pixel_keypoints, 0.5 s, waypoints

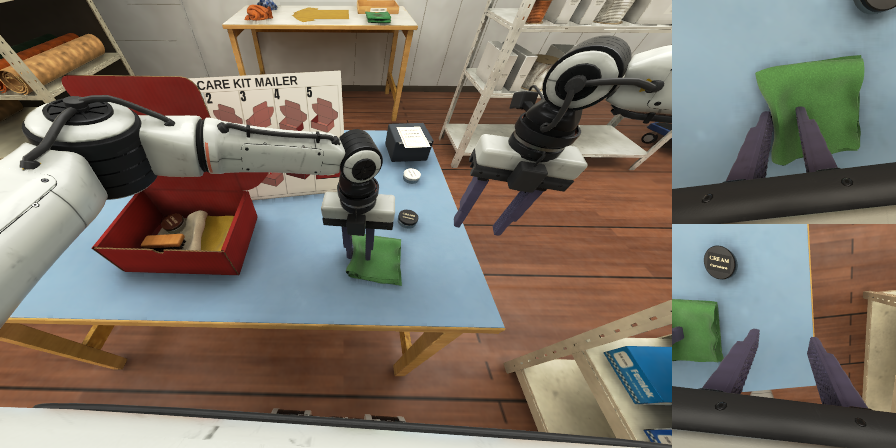R 274 -2 471, 0 63 77, 96 21 -17, 62. L 52 66 561, 8 64 76, 98 7 -16, 31. Base. Head 3 50. Camera 489, 0 -64 -77

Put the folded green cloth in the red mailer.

R676423500 L524492500534544501515542499 B500500500 E501500
